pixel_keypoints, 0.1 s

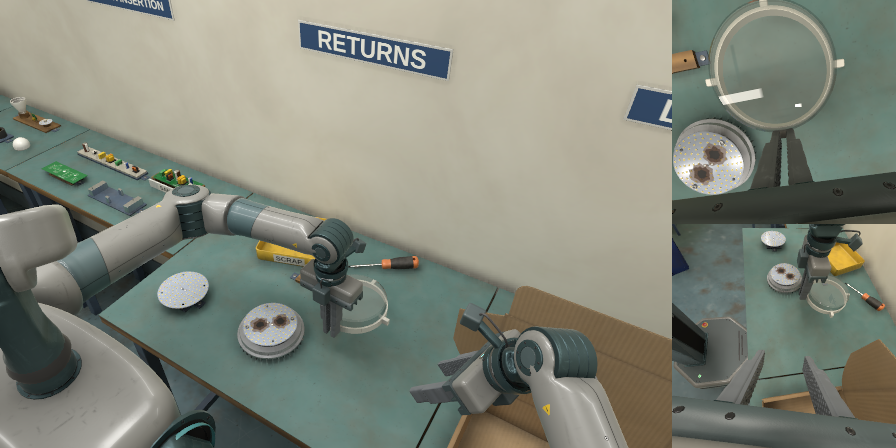R 157 252 799, -38 37 85, 74 -43 52, 60. L -10 235 1117, 0 78 62, 82 35 -44, 9. Base. Camera 968, -1 -78 -63

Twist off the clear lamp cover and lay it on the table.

R642719500 L508614527511668528504662525 B500500500
